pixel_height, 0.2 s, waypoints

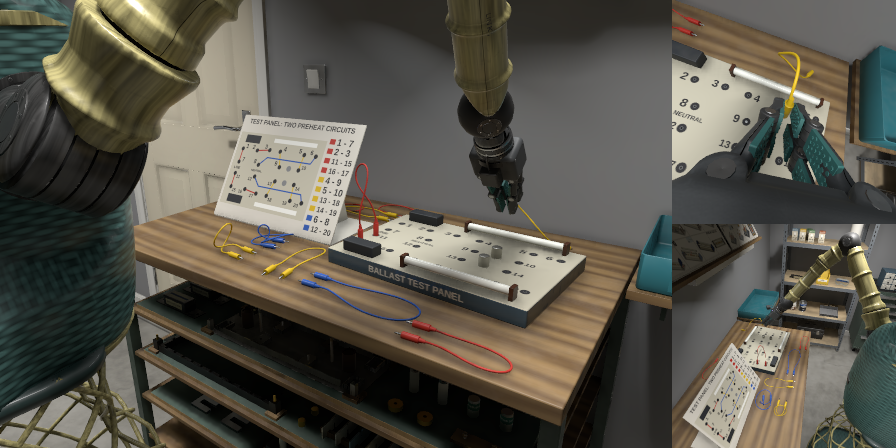R 327 277 943, 39 78 50, 79 -1 -61, 11. Base. Camera 441, -1 33 95, 100 2 0

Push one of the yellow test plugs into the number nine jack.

R486209134507511495489 B500500500
